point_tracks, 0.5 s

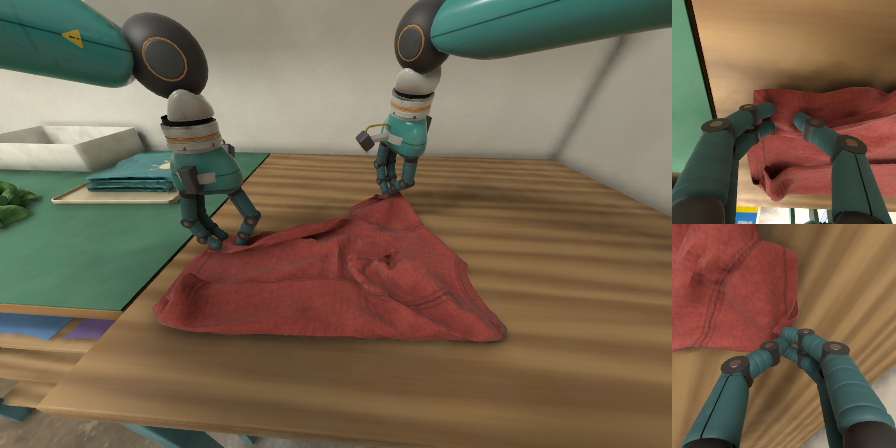R 113 -73 451, 2 65 76, -42 -68 60, 0, tips 0 -2 145, 12 5 147, -12 4 147. L -174 22 367, 0 81 58, 100 4 -4, 20, tips 0 19 146, 12 -18 147, -12 -17 147. Base. Head 6 36. Camera 255, 0 -81 -58
0: (403.7, 128.6, 0.359)
1: (393.8, 189.5, 0.445)
2: (388.1, 183.6, 0.457)
3: (0.000, -0.002, 0.145)
4: (0.012, 0.005, 0.147)
5: (-0.012, 0.004, 0.147)
10: (204.1, 165.9, 0.298)
11: (240.6, 236.9, 0.366)
12: (216.6, 235.9, 0.368)
13: (0.000, 0.019, 0.146)
14: (0.012, -0.018, 0.147)
15: (-0.012, -0.017, 0.147)
base: (0.000, 0.000, 0.000)
head: (0.099, 0.621)

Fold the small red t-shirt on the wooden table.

0: (404.4, 130.1, 0.361)
1: (394.4, 190.4, 0.446)
2: (388.8, 184.6, 0.458)
3: (0.000, 0.025, 0.127)
4: (0.012, -0.016, 0.135)
5: (-0.012, -0.018, 0.134)
10: (201.1, 167.1, 0.299)
11: (238.2, 237.7, 0.367)
12: (213.8, 236.7, 0.369)
13: (0.000, 0.019, 0.145)
14: (0.012, -0.019, 0.147)
15: (-0.012, -0.019, 0.147)
